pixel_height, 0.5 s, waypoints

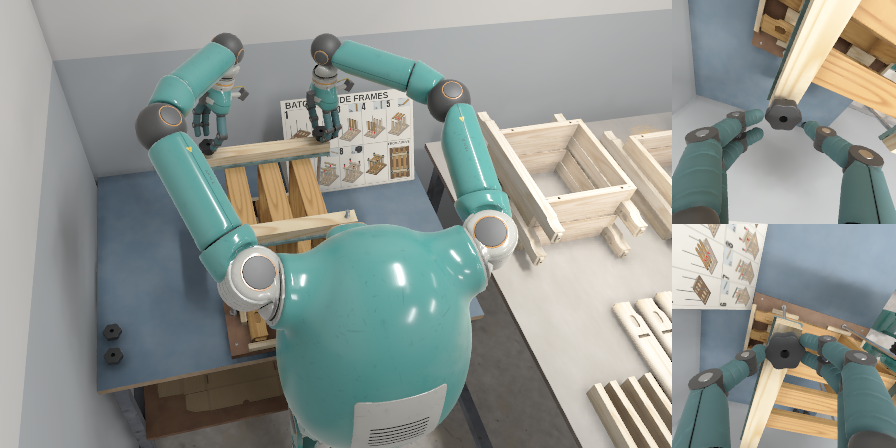R 27 981 1148, 0 100 -1, 57 0 -82, 35, tips 0 -27 145, 12 25 146, -12 26 147. L -248 963 1077, -24 95 -17, 57 0 -82, 44, tips 0 31 145, 12 -30 146, -12 -31 147. Base. Camera 1360, 5 76 65, 100 -7 0

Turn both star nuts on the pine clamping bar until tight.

R320129379500500500485t500524491i500483495m500481494 L205125441521426500509t500505500i500496500m500496500 B500500500
